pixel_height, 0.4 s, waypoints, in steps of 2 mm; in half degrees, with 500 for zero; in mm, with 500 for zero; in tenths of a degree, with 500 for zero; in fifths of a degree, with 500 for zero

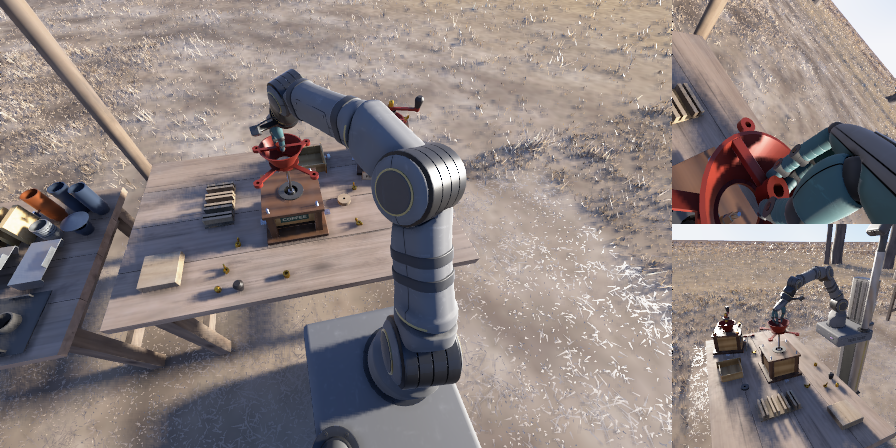R -148 427 566, -2 100 3, -44 -3 90, 15, tips 12 26 105, 19 54 108, 3 54 107. Base. Head -11 54. Camera 1525, 0 81 58, 100 0 0

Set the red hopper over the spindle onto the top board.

R281154531500499501485t504526489i498482494m501491496 B500500500 E500499
